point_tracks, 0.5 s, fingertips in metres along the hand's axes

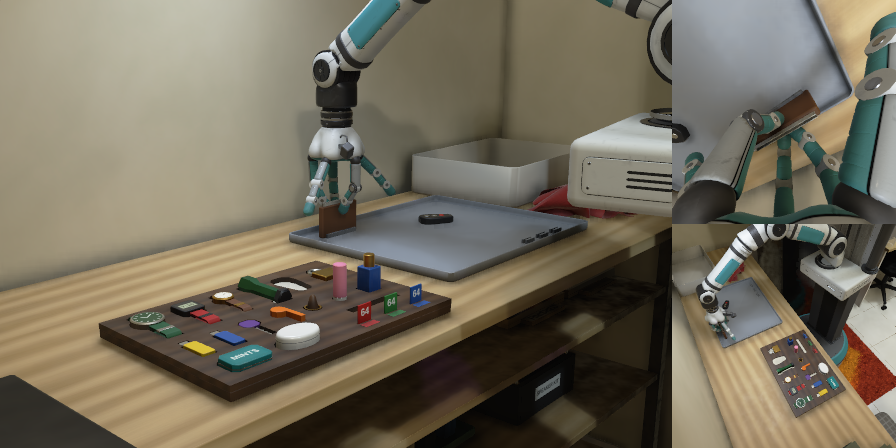R 3 -36 1553, 1 97 24, -73 -16 67, 9, tips 0 -13 148, 113 -37 129, 7 10 148, -7 10 147, -112 -36 130. Base. Camera 1179, -1 -97 -24
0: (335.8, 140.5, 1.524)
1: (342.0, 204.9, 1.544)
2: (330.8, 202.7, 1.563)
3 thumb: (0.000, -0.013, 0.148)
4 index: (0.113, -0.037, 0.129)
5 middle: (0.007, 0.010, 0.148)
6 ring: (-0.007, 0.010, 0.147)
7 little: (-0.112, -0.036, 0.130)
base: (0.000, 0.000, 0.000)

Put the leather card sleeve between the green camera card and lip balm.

0: (336.5, 136.1, 1.523)
1: (340.4, 200.4, 1.545)
2: (332.7, 198.9, 1.558)
3 thumb: (0.000, -0.003, 0.143)
4 index: (0.112, -0.036, 0.130)
5 middle: (0.003, 0.004, 0.144)
6 ring: (-0.001, 0.002, 0.142)
7 little: (-0.113, -0.037, 0.130)
